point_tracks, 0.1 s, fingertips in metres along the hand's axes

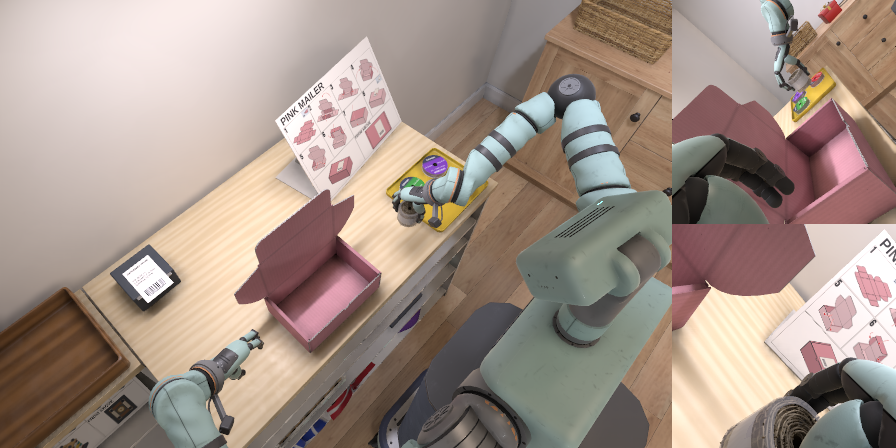R 184 -28 1203, 2 54 84, -79 -51 34, 48, tips 13 7 105, 18 67 105, 3 69 105. L -172 268 935, 14 33 93, -48 85 -23, 47, tips 13 -10 105, 18 -69 105, 4 -70 105. Base. Camera 1131, -2 -54 -84
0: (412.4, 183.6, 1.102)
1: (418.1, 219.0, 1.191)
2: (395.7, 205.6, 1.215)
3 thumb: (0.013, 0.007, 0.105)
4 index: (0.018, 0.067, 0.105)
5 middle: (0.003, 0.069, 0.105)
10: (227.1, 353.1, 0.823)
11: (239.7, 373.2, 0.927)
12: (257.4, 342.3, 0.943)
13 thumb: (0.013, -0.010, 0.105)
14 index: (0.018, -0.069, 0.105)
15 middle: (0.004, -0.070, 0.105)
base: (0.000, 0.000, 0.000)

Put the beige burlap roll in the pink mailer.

0: (393.5, 199.6, 1.076)
1: (398.4, 233.0, 1.168)
2: (380.6, 222.1, 1.186)
3 thumb: (0.014, 0.029, 0.102)
4 index: (0.017, 0.053, 0.103)
5 middle: (0.004, 0.060, 0.103)
10: (226.9, 353.6, 0.823)
11: (239.5, 373.7, 0.927)
12: (257.3, 342.5, 0.942)
13 thumb: (0.013, -0.009, 0.105)
14 index: (0.018, -0.070, 0.105)
15 middle: (0.004, -0.069, 0.105)
